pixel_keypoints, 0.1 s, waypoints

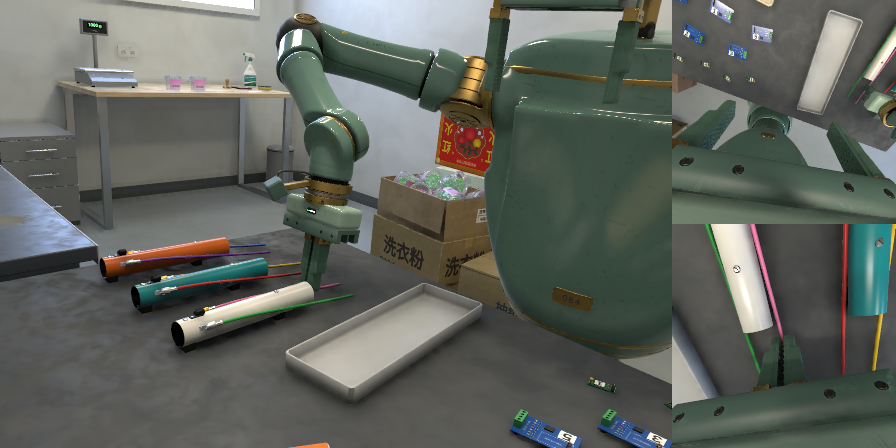R -38 85 811, -19 97 16, -71 -25 66, 3. L 218 -142 564, -7 95 30, -77 -24 59, 110. Camera 344, 7 -95 -29

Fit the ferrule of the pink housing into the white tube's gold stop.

R487466499481590495465580504 L733119500
